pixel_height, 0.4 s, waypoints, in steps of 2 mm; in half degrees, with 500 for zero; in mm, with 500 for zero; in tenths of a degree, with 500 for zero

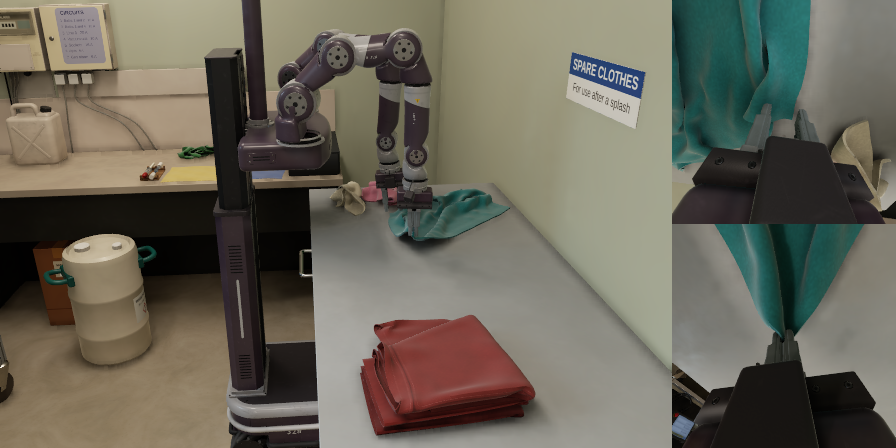R 204 661 1537, -1 100 0, 99 1 -11, 4. L 175 697 1824, 11 99 -1, -98 11 14, 36. Base. Camera 1534, -1 38 92, 100 2 0

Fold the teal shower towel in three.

R412229437500500500496 L392211407500499500500 B500500500
